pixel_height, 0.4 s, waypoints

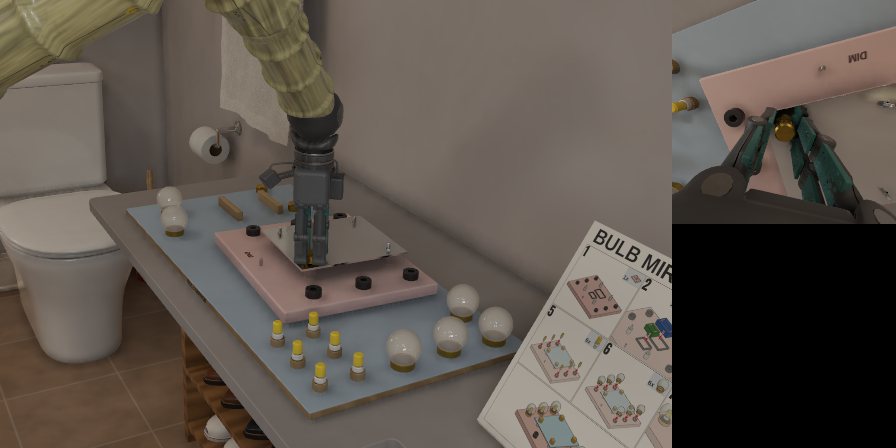R -19 566 1275, 0 100 0, 8 0 100, 32. Camera 652, 1 38 93, 100 -4 0

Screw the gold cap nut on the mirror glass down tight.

R310247086500500500479
